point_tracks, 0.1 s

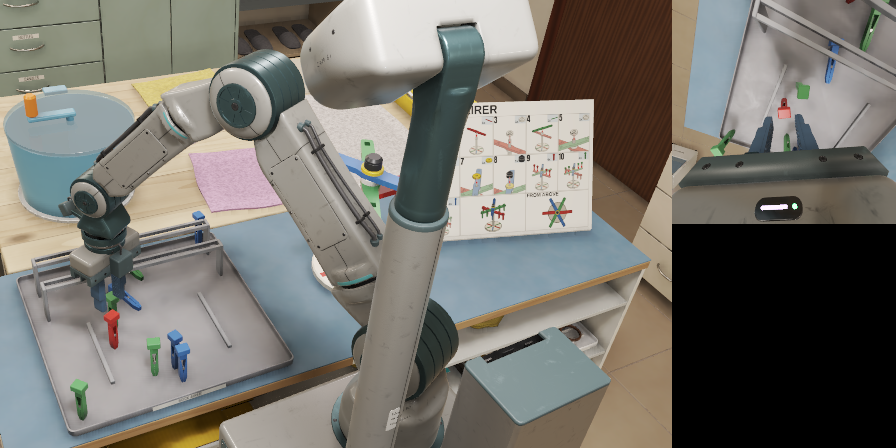R -383 124 1356, -11 79 61, 54 -47 70, 31. Base. Camera 1901, 10 -79 -60
0: (103.9, 241.4, 1.283)
1: (97.3, 304.4, 1.338)
2: (119.4, 288.5, 1.373)
base: (0.000, 0.000, 0.000)

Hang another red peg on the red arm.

0: (104.2, 251.5, 1.297)
1: (97.6, 313.5, 1.351)
2: (119.5, 297.5, 1.387)
